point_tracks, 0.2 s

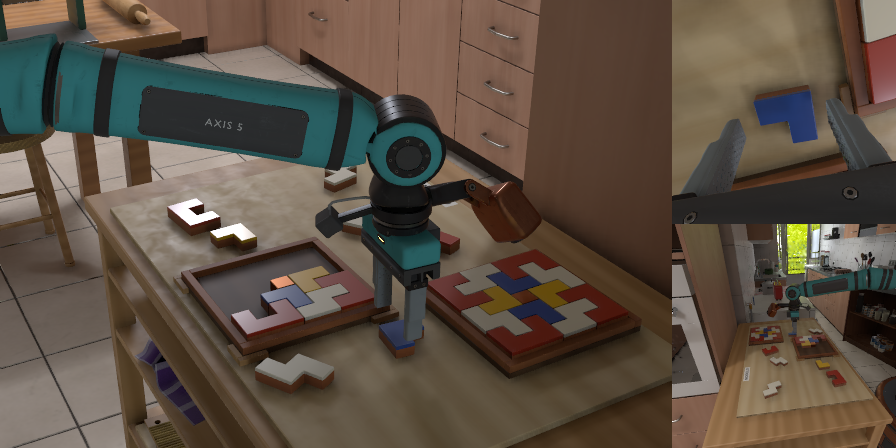R 74 106 1177, 0 88 47, -41 -43 81, 67. Camera 704, 0 -88 -47
0: (399.4, 223.4, 1.120)
1: (413.8, 330.5, 1.142)
2: (380.3, 293.8, 1.212)

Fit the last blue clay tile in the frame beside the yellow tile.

0: (399.5, 223.8, 1.120)
1: (413.4, 331.0, 1.142)
2: (380.6, 294.0, 1.212)
